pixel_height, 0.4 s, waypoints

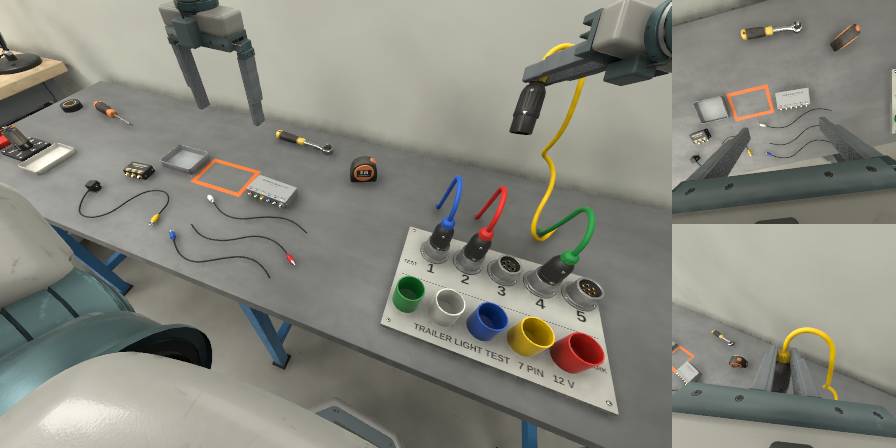R 345 215 502, -17 61 77, 97 23 4, 24. L -211 293 535, 0 100 0, 89 0 -45, 128. Base. Camera 538, 0 77 64, 100 0 0

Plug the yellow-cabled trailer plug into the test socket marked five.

R553059349513493499476 L228108245500500500500 B500500500
